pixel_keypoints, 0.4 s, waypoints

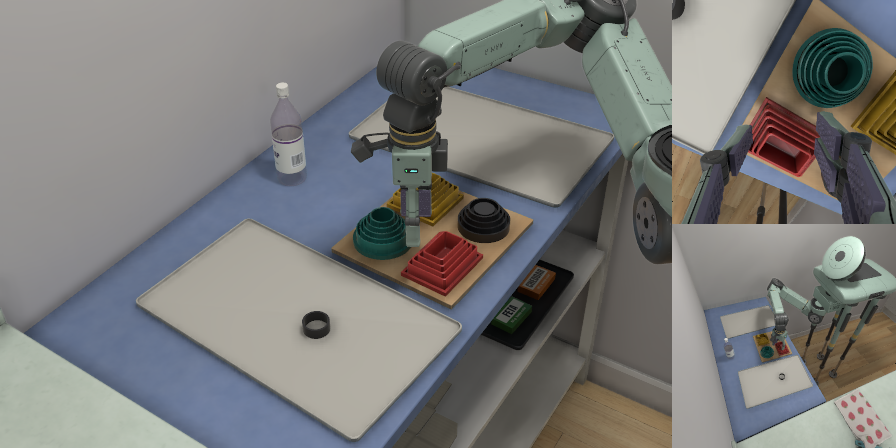R 116 -5 1251, 7 78 63, 13 -63 76, 59. Base. Camera 883, -6 -78 -62

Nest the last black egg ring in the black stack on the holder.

R494477455496607457504549459
